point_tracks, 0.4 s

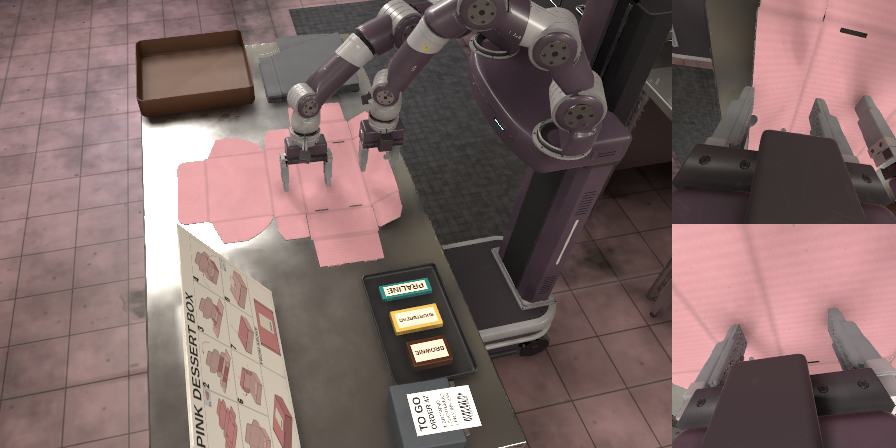R -73 -103 1498, -1 77 64, 98 -12 16, 93. L 102 -149 1480, -4 65 76, -98 12 -16, 64. Base. Camera 1086, 1 -65 -76
0: (304.6, 139.7, 1.421)
1: (283.0, 183.9, 1.488)
2: (328.1, 178.8, 1.507)
10: (381.5, 123.9, 1.390)
11: (359.8, 163.7, 1.474)
12: (393.1, 160.3, 1.487)
base: (0.000, 0.000, 0.000)

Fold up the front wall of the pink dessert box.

0: (305.5, 141.8, 1.427)
1: (283.6, 185.8, 1.493)
2: (328.8, 180.7, 1.512)
10: (408.9, 123.7, 1.404)
11: (397.8, 162.1, 1.493)
12: (409.5, 160.7, 1.497)
